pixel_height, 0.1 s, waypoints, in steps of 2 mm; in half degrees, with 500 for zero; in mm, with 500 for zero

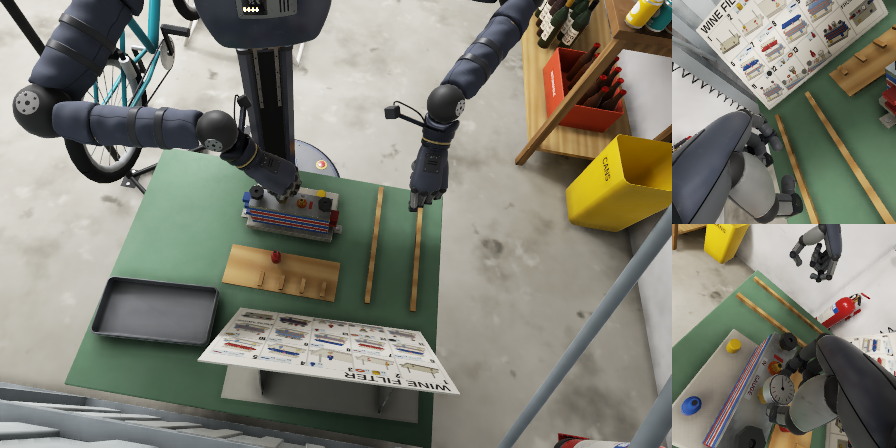R -63 797 466, 0 100 -1, 99 0 -16, 19, tips 15 23 125, 15 70 125, 6 45 63, -10 43 56, -22 42 51. L 234 799 463, 0 100 0, 14 0 99, 18, tips 17 -24 106, 17 -70 108, 7 -44 74, -10 -40 66, -21 -39 60. Camera 1751, 7 90 44, 100 -8 0

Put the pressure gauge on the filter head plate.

R281190476500540500485t501517496i503484496m500500500r500499501l500500500 L411196476500500501501t500500500i500499500m500500500r500500500l500500500
